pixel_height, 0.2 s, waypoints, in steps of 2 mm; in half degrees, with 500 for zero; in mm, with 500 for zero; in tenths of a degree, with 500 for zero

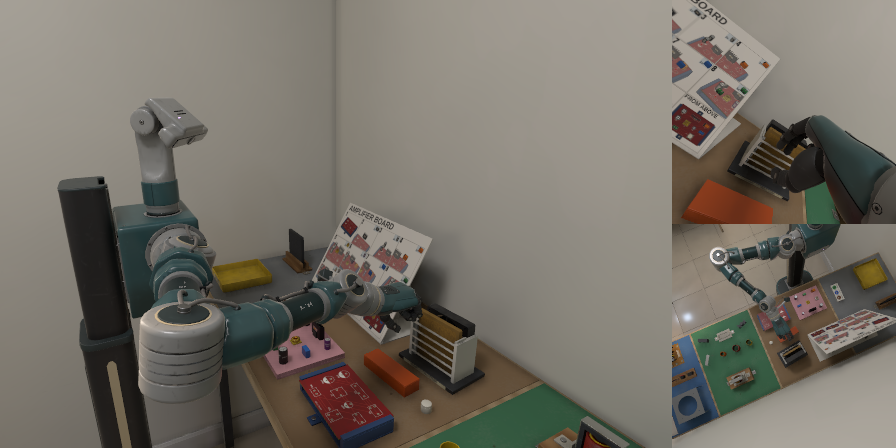R 147 473 802, 34 89 29, 75 -45 49, 27, tips 15 27 125, 23 69 126, 6 68 126, -10 40 66, -21 39 60. Base. Camera 1415, 0 30 95, 100 0 0

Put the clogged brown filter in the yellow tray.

R416304488502500507493t500504499i500497499m500496499r500500500l500500500
